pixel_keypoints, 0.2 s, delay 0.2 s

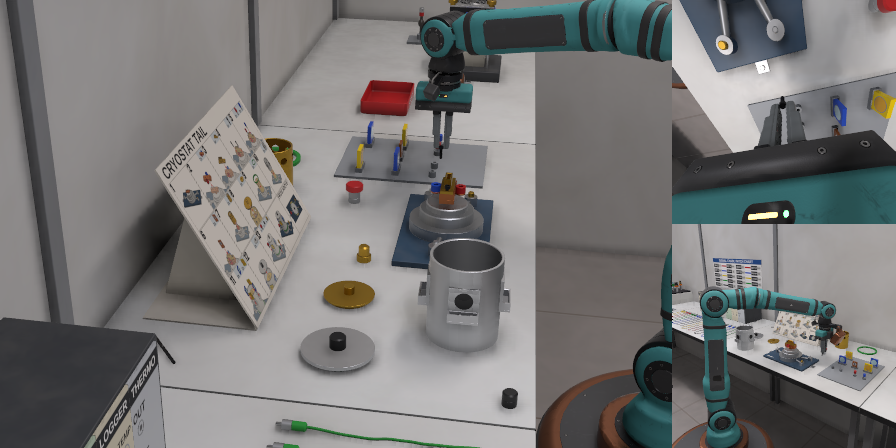R 218 -169 2017, 0 90 44, -98 -8 16, 9. Camera 827, 1 -90 -44

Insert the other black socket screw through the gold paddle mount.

R613290443615379444605378443
